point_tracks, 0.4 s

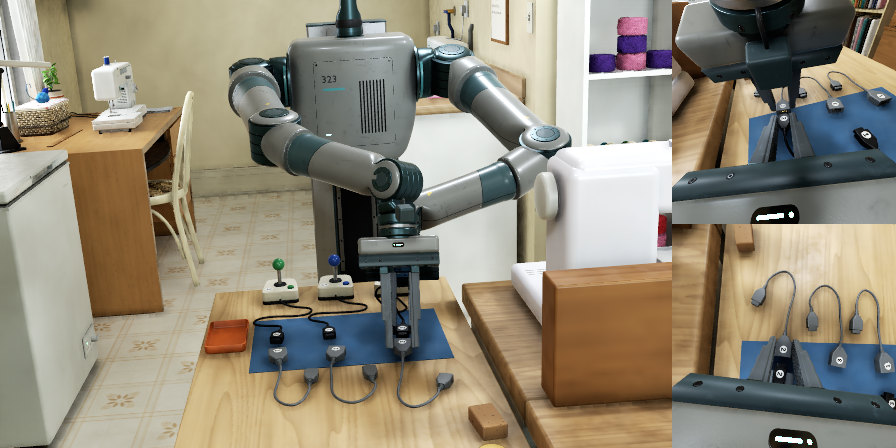R 106 186 1317, 3 99 -13, -100 4 8, 29. L 111 168 1370, -5 69 -72, -99 3 11, 21. Camera 587, -6 -96 -28
0: (398.3, 264.7, 1.333)
1: (416.6, 339.0, 1.315)
2: (386.0, 339.8, 1.320)
10: (401.3, 270.6, 1.457)
11: (389.3, 323.8, 1.373)
12: (413.9, 323.3, 1.368)

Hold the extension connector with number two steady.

0: (398.5, 263.5, 1.334)
1: (406.9, 338.0, 1.318)
2: (394.4, 338.3, 1.320)
10: (401.0, 272.8, 1.454)
11: (395.3, 326.1, 1.369)
12: (407.3, 325.9, 1.367)
